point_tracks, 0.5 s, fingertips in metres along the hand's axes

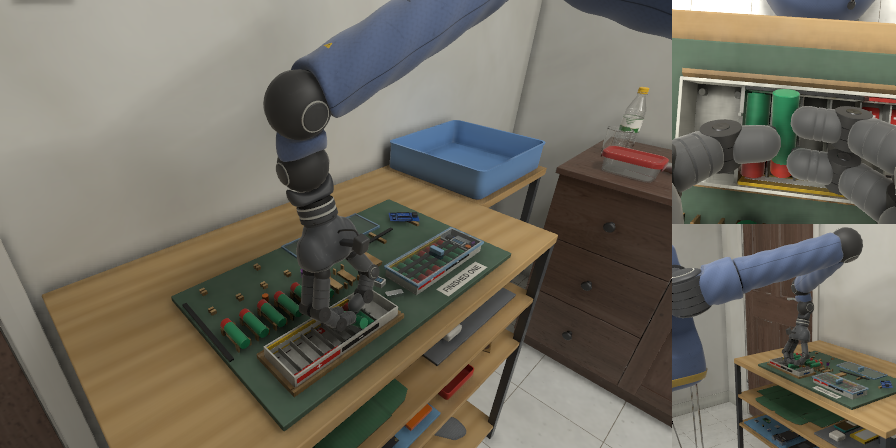R 25 153 690, 28 90 32, -71 42 -56, 5, tips 0 -14 157, 15 14 159, -15 13 159. Base. Camera 520, 1 -87 -50
0: (329.6, 251.1, 0.652)
1: (355.0, 310.4, 0.697)
2: (344.7, 318.4, 0.683)
3 thumb: (0.000, -0.014, 0.157)
4 index: (0.015, 0.014, 0.159)
5 middle: (-0.015, 0.013, 0.159)
base: (0.000, 0.000, 0.000)

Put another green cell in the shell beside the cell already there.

0: (334.1, 255.9, 0.620)
1: (353.1, 307.1, 0.692)
2: (344.7, 314.5, 0.682)
3 thumb: (0.000, -0.010, 0.159)
4 index: (0.015, 0.010, 0.160)
5 middle: (-0.015, 0.009, 0.161)
